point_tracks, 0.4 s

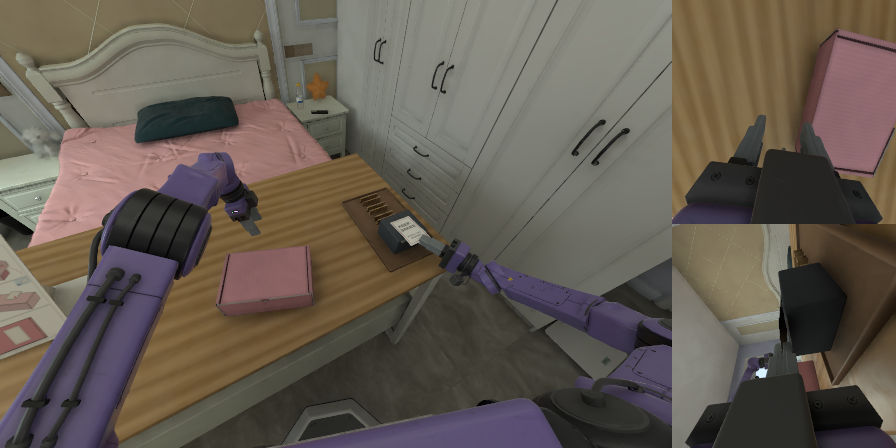R 277 51 757, -77 -47 43, 0 67 74, 0. L -247 1 735, 20 63 75, 14 74 -66, 50. Base. Head -9 48. Camera 688, 0 -67 -75
0: (460.5, 259.6, 0.706)
1: (423.5, 237.3, 0.750)
2: (421.8, 241.2, 0.765)
10: (234.2, 194.9, 0.645)
11: (253.4, 231.9, 0.711)
12: (255.3, 215.1, 0.758)
base: (0.000, 0.000, 0.000)
head: (-0.153, 0.842)

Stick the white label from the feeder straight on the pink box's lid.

0: (452.1, 254.9, 0.659)
1: (414.1, 230.4, 0.707)
2: (412.5, 234.8, 0.722)
10: (234.0, 195.0, 0.644)
11: (253.3, 232.0, 0.710)
12: (255.3, 215.1, 0.757)
